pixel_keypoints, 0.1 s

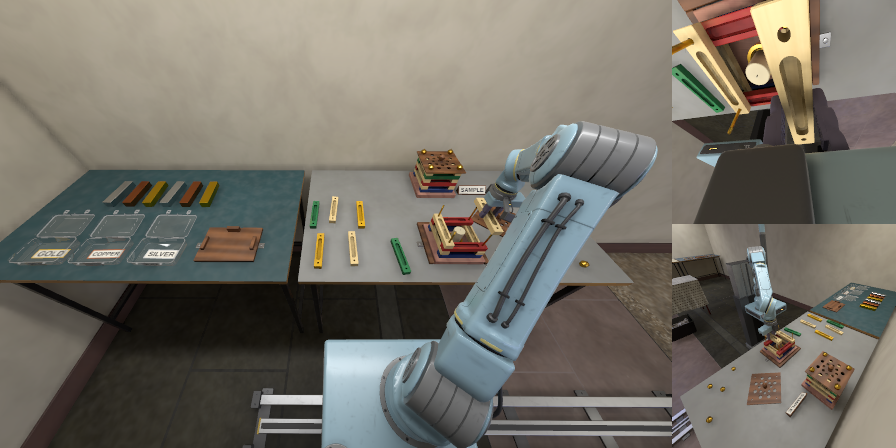R 497 -34 749, -4 64 77, 100 3 3, 27. Base. Camera 713, 0 -66 -75

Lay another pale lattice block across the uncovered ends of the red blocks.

R667446509640486508650486508 B500500500
